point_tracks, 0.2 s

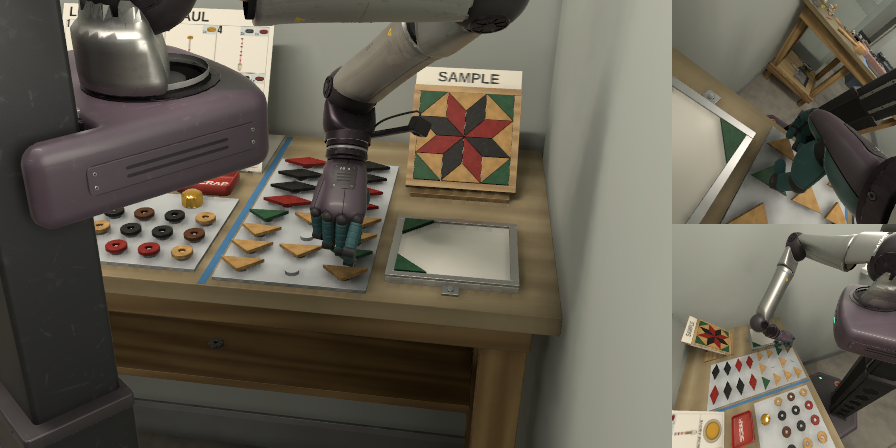R 23 46 1167, 1 87 49, -14 48 -86, 22, tips 17 21 106, 17 72 107, 6 43 74, -9 40 66, -22 39 59. Base. Camera 608, 0 -89 -46
0: (351.3, 180.0, 1.109)
1: (353.1, 247.9, 1.185)
2: (349.6, 263.1, 1.149)
3: (0.017, 0.021, 0.106)
4: (0.017, 0.072, 0.107)
5: (0.006, 0.043, 0.074)
6: (-0.009, 0.040, 0.066)
7: (-0.022, 0.039, 0.059)
base: (0.000, 0.000, 0.000)

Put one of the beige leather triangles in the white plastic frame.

0: (342.8, 186.5, 1.094)
1: (346.5, 255.4, 1.169)
2: (339.4, 270.6, 1.133)
4: (0.017, 0.072, 0.108)
5: (0.006, 0.043, 0.073)
6: (-0.010, 0.041, 0.065)
7: (-0.021, 0.039, 0.060)
